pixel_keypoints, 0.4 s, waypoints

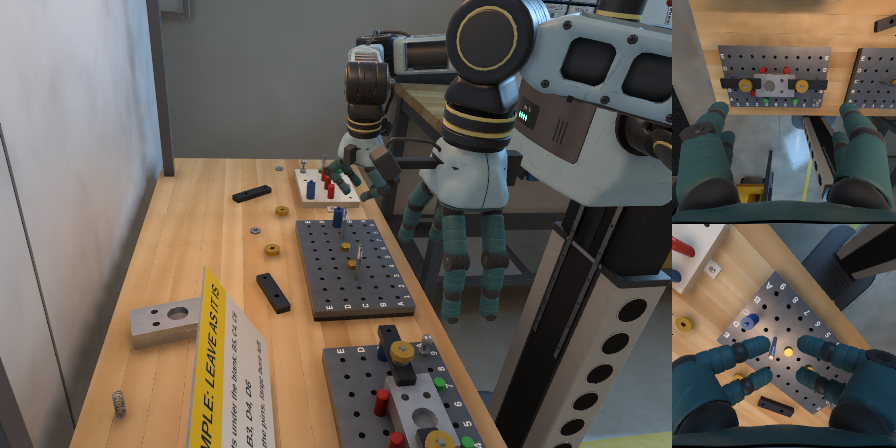R 46 -53 903, -2 81 59, 82 35 -45, 22, tips 19 -19 109, 19 19 109, -19 20 109, -19 -19 109. L 110 42 481, -8 86 50, -18 -51 84, 112, tips 19 66 131, 19 -66 131, -19 -66 131, -19 66 131. Base. Camera 516, 9 -86 -50

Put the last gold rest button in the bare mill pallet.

R521335672515405662528417654t500500500i500500500m500500500r500500500 L632395502584508501633621501 B500500500
